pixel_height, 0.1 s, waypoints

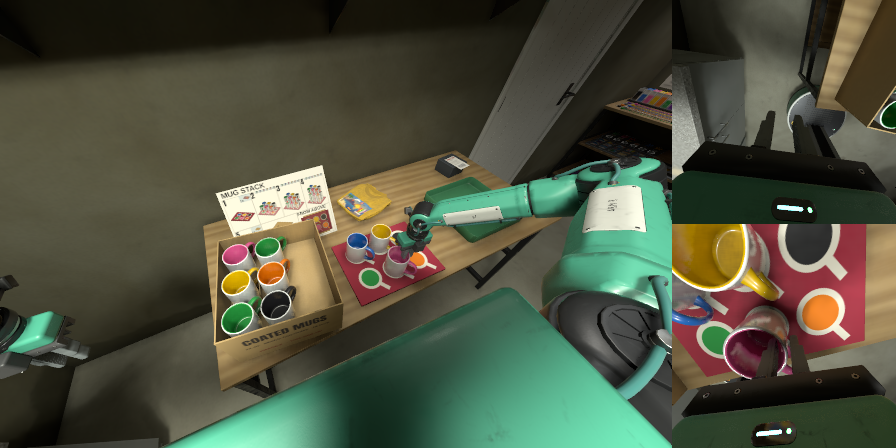R 267 701 476, -1 100 1, 95 0 31, 17. L -507 487 98, 0 100 0, 92 0 38, 26. Base. Head -22 48. Camera 798, 0 74 67, 100 0 0

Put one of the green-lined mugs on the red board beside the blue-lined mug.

R407245149500499501500 L069355311500501500500 B500500501 E501500
